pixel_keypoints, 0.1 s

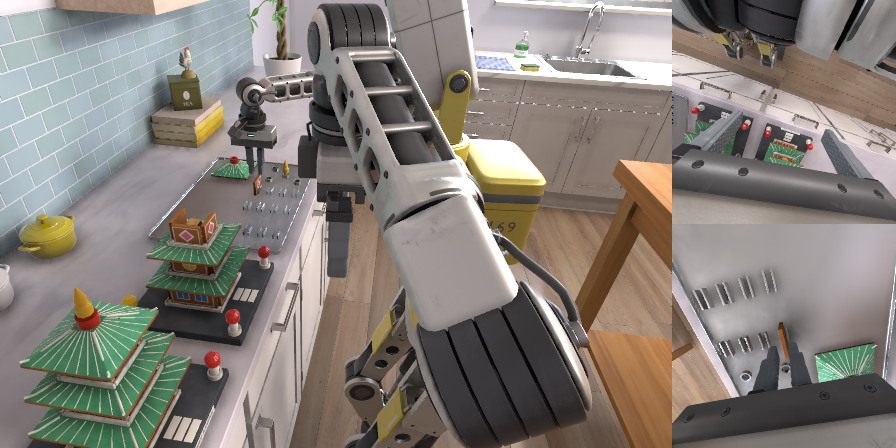R -218 -150 1170, -4 83 55, -99 -11 10, 15. L 2 11 498, -4 83 55, -2 55 -83, 110. Base. Camera 1516, 4 -83 -55

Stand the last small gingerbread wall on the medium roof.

R417356502426420502414418502 L506367500 B500500500
